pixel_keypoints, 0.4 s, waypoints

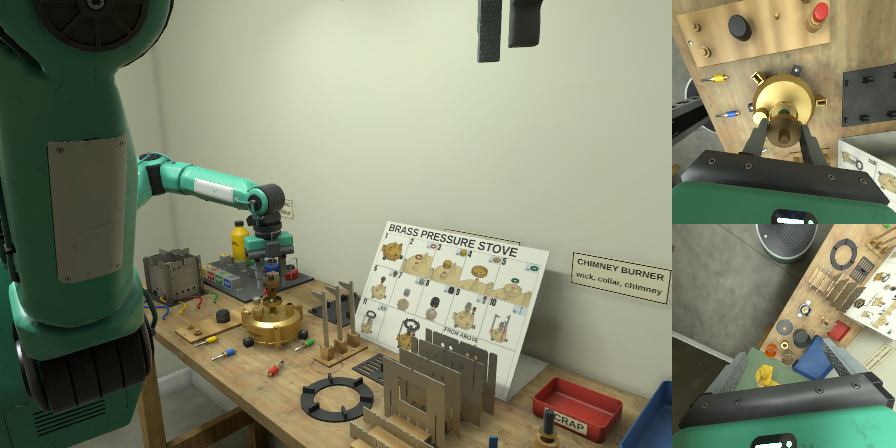R 145 -158 404, 4 97 23, 10 -24 97, 110. L -159 145 1162, 3 97 23, 92 -12 37, 45. Base. Camera 548, -4 -97 -23

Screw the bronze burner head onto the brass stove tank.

R673081503687206501650241501 L432519502446587500424592503 B500500500
